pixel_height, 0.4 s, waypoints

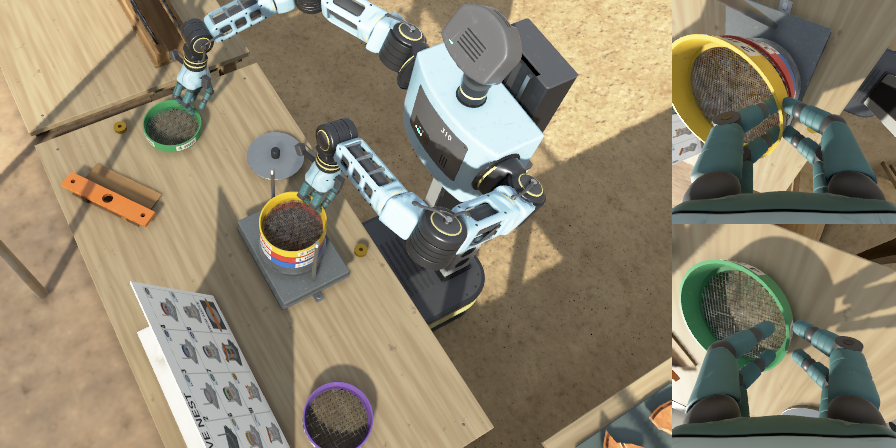R -286 1407 1093, -15 97 -18, 64 24 73, 18, tips 18 -17 131, 19 17 131, -19 17 131, -19 -18 131. L 52 1287 733, -14 98 -16, 67 21 71, 0, tips 18 4 129, 19 -9 130, -19 -8 131, -19 4 129. Base. Camera 1458, 7 88 46, 100 -8 0

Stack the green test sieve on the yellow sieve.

R192107032500500500485t500507500i500492500m500493500r500509500 L315203158500500500500t500486492i501527483m501528481r501477485 B500500500
